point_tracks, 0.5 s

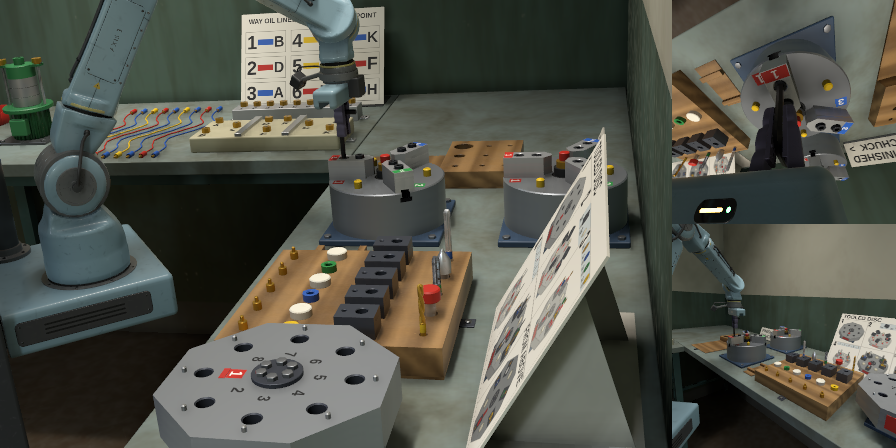R 15 -173 1739, 10 93 34, 37 -35 86, 7. Base. Camera 622, -9 -93 -35
0: (336.3, 61.2, 1.699)
1: (340.5, 129.2, 1.728)
2: (345.9, 125.1, 1.751)
base: (0.000, 0.000, 0.000)

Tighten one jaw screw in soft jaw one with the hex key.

0: (336.4, 61.4, 1.697)
1: (339.8, 128.8, 1.731)
2: (346.8, 126.0, 1.745)
